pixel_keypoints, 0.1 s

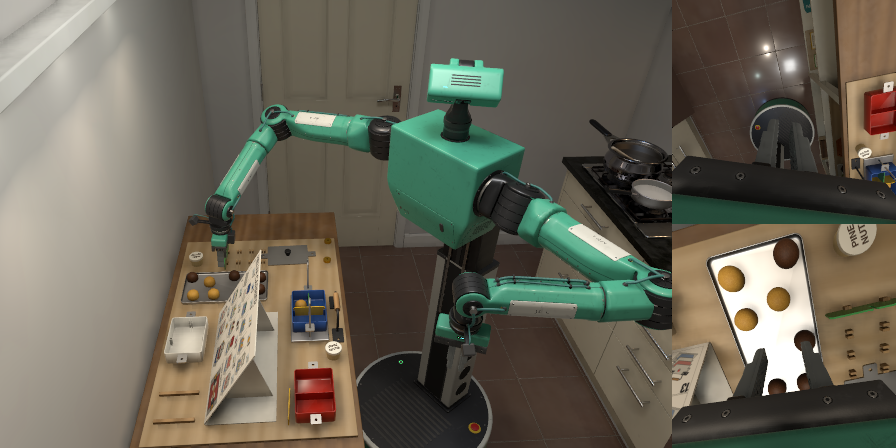R -386 118 1874, -8 81 58, -2 -58 81, 40. L 270 314 1244, -2 82 58, -95 -20 24, 14. Base. Camera 1308, 2 -82 -57

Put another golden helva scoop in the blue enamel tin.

R373511502373562502375545502 L626650500 B500500500
